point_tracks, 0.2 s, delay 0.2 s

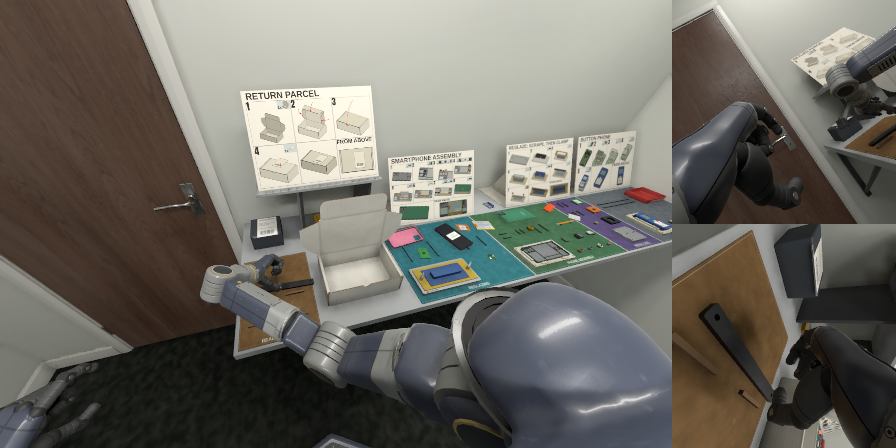R -176 178 733, 63 50 60, -21 -63 75, 20, tips 17 23 107, 17 71 108, 6 44 74, -10 40 66, -21 39 60. L -441 297 407, 11 -8 99, -8 99 9, 42, tips 15 -8 118, 15 -86 119, 7 -44 74, -10 -40 66, -21 -39 60. Base. Head -30 40. Camera 664, 0 -76 -65
0: (249.7, 263.1, 0.661)
1: (281.4, 282.5, 0.718)
2: (281.1, 272.6, 0.747)
3: (0.017, 0.023, 0.107)
4: (0.017, 0.071, 0.108)
5: (0.006, 0.044, 0.074)
6: (-0.010, 0.040, 0.066)
7: (-0.021, 0.039, 0.060)
10: (-18.7, 462.0, 0.288)
11: (92.5, 402.3, 0.410)
12: (91.7, 370.7, 0.404)
13: (0.015, -0.008, 0.118)
14: (0.015, -0.086, 0.119)
15: (0.007, -0.044, 0.074)
16: (-0.010, -0.040, 0.066)
17: (-0.021, -0.039, 0.060)
base: (0.000, 0.000, 0.000)
head: (-0.524, 0.699)

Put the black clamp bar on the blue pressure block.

0: (249.0, 263.6, 0.663)
1: (280.5, 282.9, 0.720)
2: (280.2, 273.0, 0.750)
4: (0.016, 0.071, 0.108)
6: (-0.010, 0.040, 0.067)
10: (-18.8, 462.5, 0.288)
11: (92.5, 402.6, 0.409)
12: (91.7, 370.9, 0.403)
15: (0.007, -0.043, 0.073)
17: (-0.021, -0.039, 0.059)
head: (-0.521, 0.699)
